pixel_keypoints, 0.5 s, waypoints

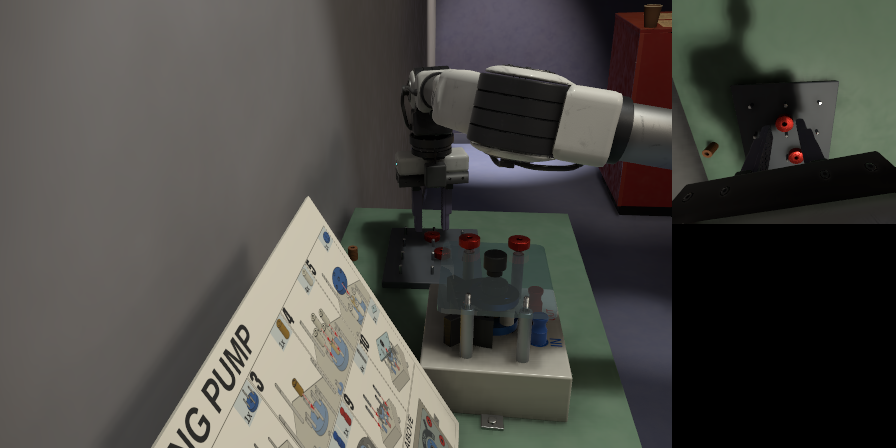R 159 -3 1110, 6 92 39, 100 -7 1, 33. Base. Camera 1348, -5 -91 -40

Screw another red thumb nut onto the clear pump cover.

R594410507579513508610510508 B500500500
